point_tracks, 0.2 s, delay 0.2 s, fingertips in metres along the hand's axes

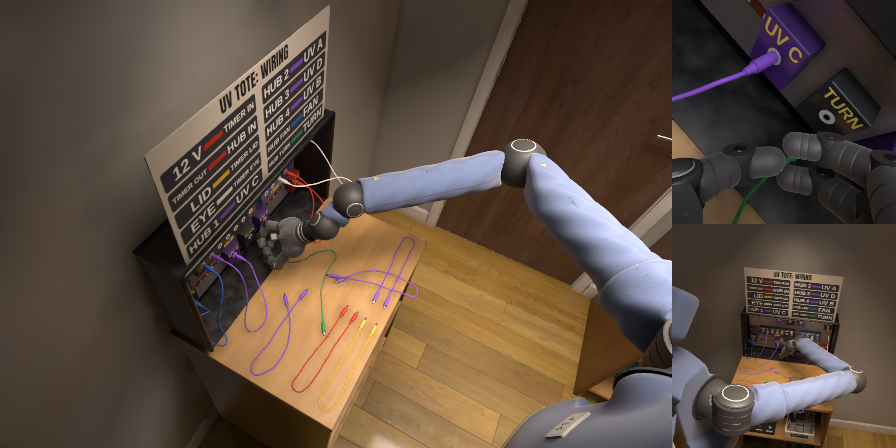R -210 71 1276, -70 26 67, -15 -97 22, 0, tips 0 -11 159, 15 8 159, -15 5 160. Base. Camera 1132, 7 -61 -79
0: (288.9, 237.5, 1.195)
1: (263.8, 250.4, 1.273)
2: (263.0, 243.7, 1.278)
3 thumb: (0.000, -0.011, 0.159)
4 index: (0.015, 0.008, 0.159)
5 middle: (-0.015, 0.005, 0.160)
base: (0.000, 0.000, 0.000)

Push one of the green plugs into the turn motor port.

0: (289.0, 237.0, 1.196)
1: (263.8, 249.9, 1.274)
2: (263.0, 243.3, 1.278)
3 thumb: (0.000, -0.008, 0.157)
5 middle: (-0.015, 0.001, 0.159)
